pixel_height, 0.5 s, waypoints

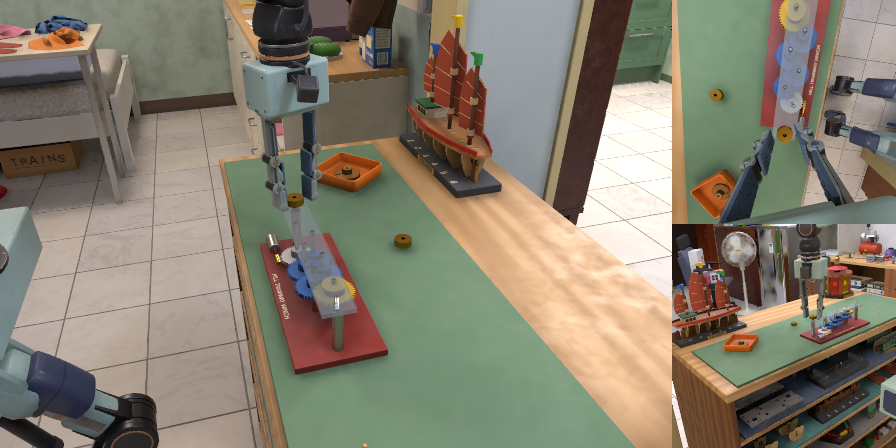R -68 354 694, 0 100 -1, -79 0 -62, 38. Base. Camera 465, -1 51 86, 100 2 0

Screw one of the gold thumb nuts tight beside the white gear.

R293188111500373501500 B500500500
